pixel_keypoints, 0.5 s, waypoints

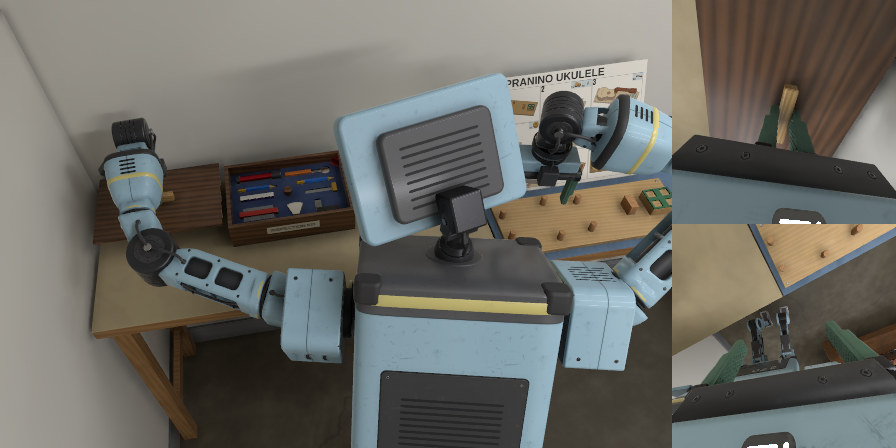R 400 -57 1190, 3 62 79, 100 4 -7, 110. L -446 -68 1468, 3 62 78, -17 -77 61, 16. Base. Camera 1183, -3 -62 -79

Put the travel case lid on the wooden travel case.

R710394500 L340379474352428472351437478 B500500500
